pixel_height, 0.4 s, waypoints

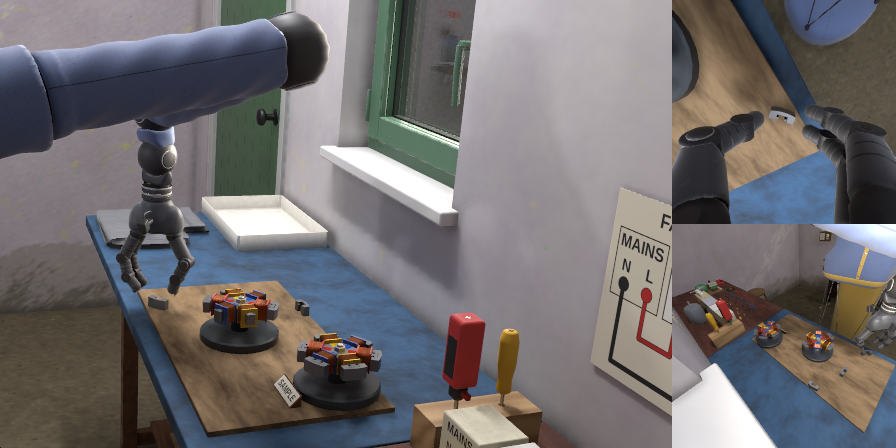R -324 621 1648, 0 100 0, -98 0 22, 52, tips 0 -38 177, 15 36 178, -15 37 178. Base. Camera 690, 2 27 96, 100 -8 0

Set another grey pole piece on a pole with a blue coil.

R156297035500501500501t500499500i500500500m500500500 B500500500
